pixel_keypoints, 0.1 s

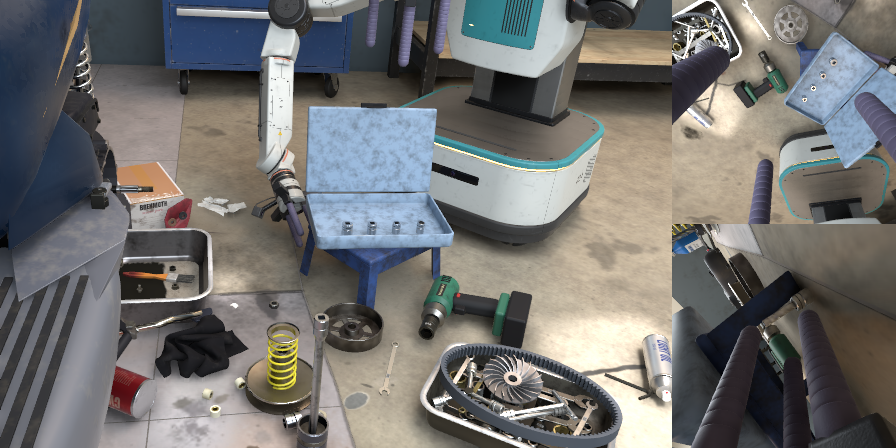R -74 28 1608, 34 78 -52, -55 62 57, 39. L 112 -287 1103, -7 87 48, -81 -33 49, 116. Camera 862, 7 -87 -48

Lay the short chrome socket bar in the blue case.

R456468495478514493464538496 L576132500532225500603251500
